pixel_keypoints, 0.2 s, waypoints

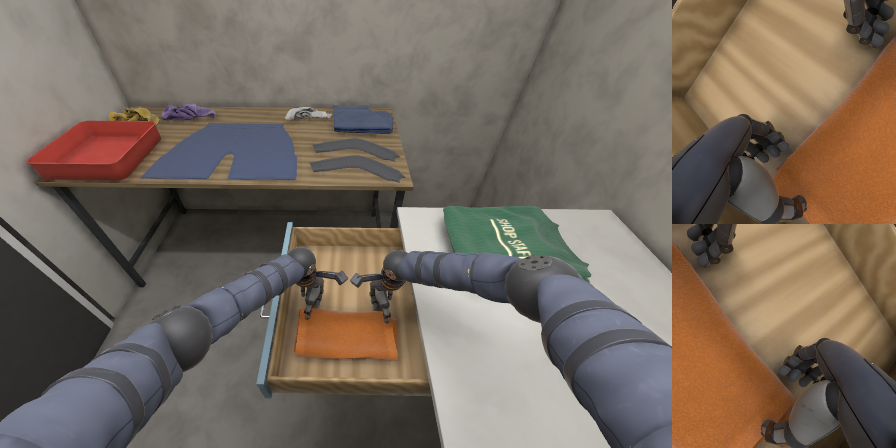R 132 254 845, 11 94 32, -23 -29 93, 56, tips 15 11 124, 21 82 125, 4 82 125, -13 82 122, -28 84 109. L -70 246 852, -13 94 33, -25 29 -93, 56, tips 15 -12 124, 21 -82 125, 4 -82 125, -13 -83 122, -28 -84 109. Base. Head 0 45. Camera 1494, 0 -71 -71

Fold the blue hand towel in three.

R541573498t500499500i500501500m500500500r500500500l500500500 L480569500470635495479611504t500500499i499499500m500500500r500500500l500500500 B500500500
